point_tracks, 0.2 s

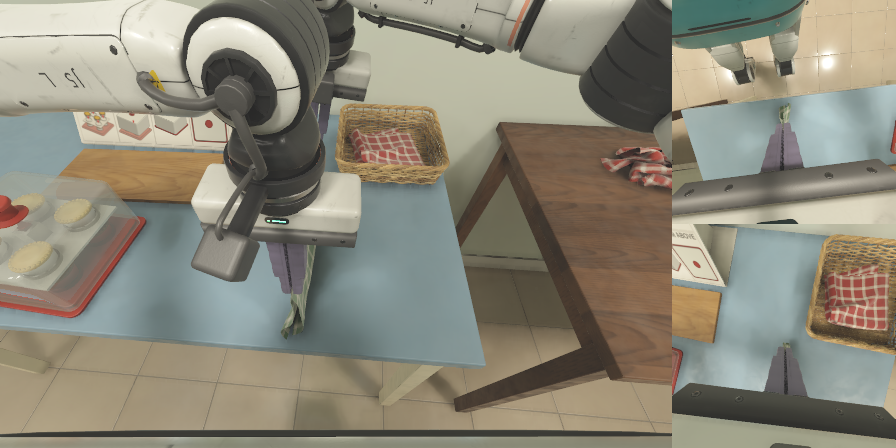R -38 -156 530, -14 44 89, 99 11 10, 2. L -54 71 355, -6 61 79, -100 -7 -2, 2. Base. Head 0 52. Camera 1297, 0 -62 -79
0: (320.8, 83.0, 0.423)
1: (308.7, 138.6, 0.529)
2: (320.4, 140.2, 0.531)
10: (284.0, 220.6, 0.261)
11: (283.1, 279.6, 0.355)
12: (300.6, 280.7, 0.355)
base: (0.000, 0.000, 0.000)
head: (-0.001, 0.908)

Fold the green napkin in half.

0: (333.2, 91.1, 0.433)
1: (318.2, 144.6, 0.537)
2: (329.0, 146.1, 0.540)
10: (306.3, 230.1, 0.269)
11: (298.8, 284.8, 0.363)
12: (314.4, 285.9, 0.364)
head: (-0.003, 0.908)
